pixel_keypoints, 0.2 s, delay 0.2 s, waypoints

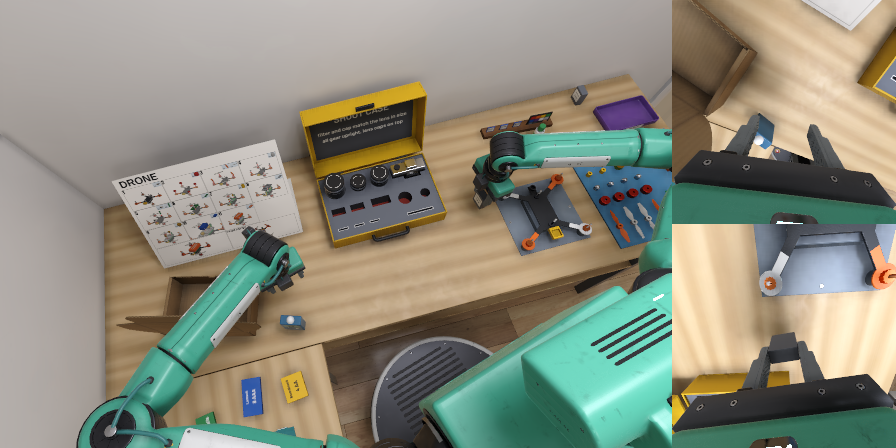R 403 -79 1105, 7 40 91, 36 84 -40, 37. L -122 139 986, 8 40 92, 87 -47 13, 67. Base. Camera 1097, -8 -40 -91

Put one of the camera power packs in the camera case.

R616415478601442477614457484 L438562501463571500435595501 B500500500
